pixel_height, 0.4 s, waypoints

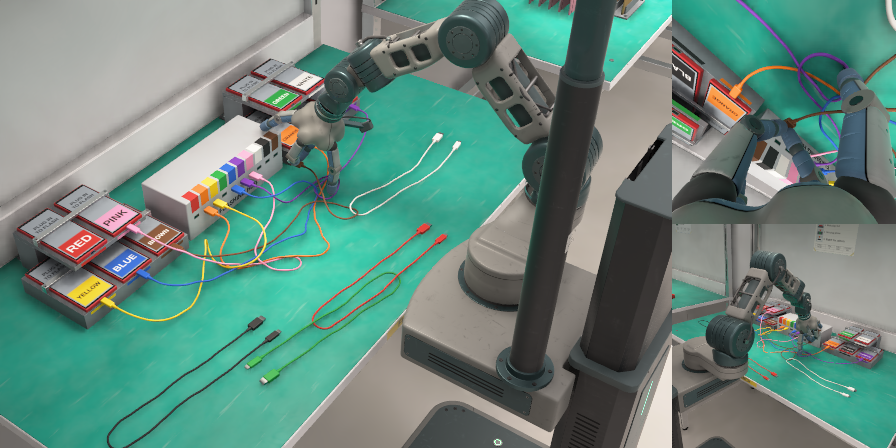R -81 1130 1564, -39 88 27, -57 0 -82, 0, tips 0 -7 157, 96 0 156, 0 9 158, -96 0 156. Base. Camera 1201, 0 64 77, 100 0 0

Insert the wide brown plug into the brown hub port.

R288152069t500515491i500500500m500477485r500500500 B500500500
